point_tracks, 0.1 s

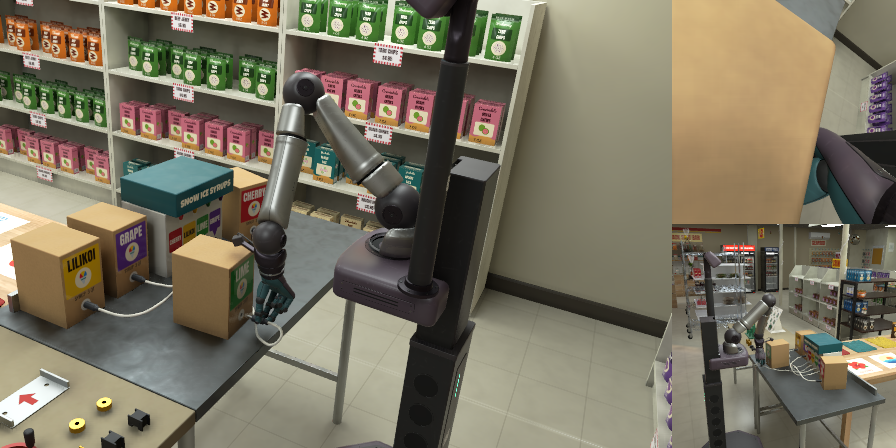R -184 235 1495, -34 94 5, 46 12 88, 11, tips 15 33 124, 22 59 126, 6 60 124, -10 43 56, -22 42 51. Base. Camera 885, 9 -91 -41
0: (277.4, 272.4, 1.489)
1: (257.5, 317.6, 1.481)
2: (264.7, 317.3, 1.509)
3: (0.015, 0.033, 0.124)
4: (0.022, 0.059, 0.126)
5: (0.006, 0.060, 0.124)
6: (-0.010, 0.043, 0.056)
7: (-0.022, 0.042, 0.051)
base: (0.000, 0.000, 0.000)

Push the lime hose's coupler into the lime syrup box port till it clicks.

0: (271.2, 270.3, 1.494)
1: (253.5, 315.7, 1.490)
2: (258.2, 315.6, 1.508)
3: (0.018, 0.056, 0.115)
4: (0.020, 0.042, 0.119)
5: (0.005, 0.052, 0.120)
6: (-0.011, 0.042, 0.056)
7: (-0.021, 0.041, 0.051)
